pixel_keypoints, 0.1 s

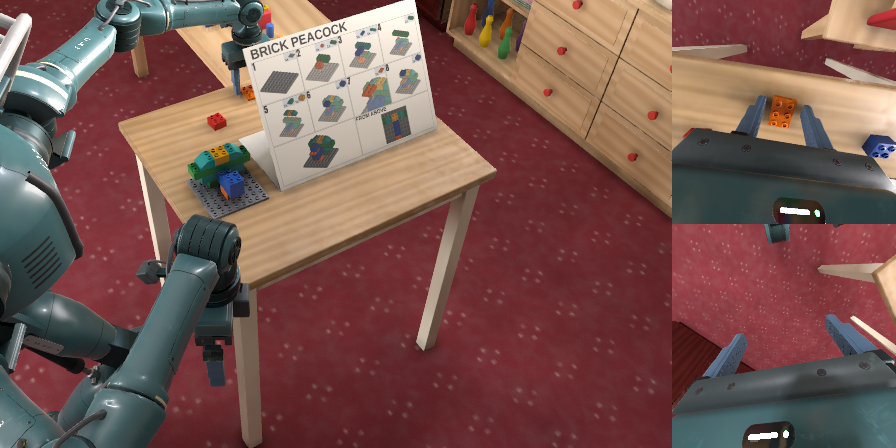R -163 164 1012, -6 68 74, -6 -74 67, 110. L -210 -332 1732, -6 68 73, 88 -31 36, 50. Base. Camera 1077, 6 -68 -74

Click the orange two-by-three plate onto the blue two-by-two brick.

L411231501425290501399300501 B500500500
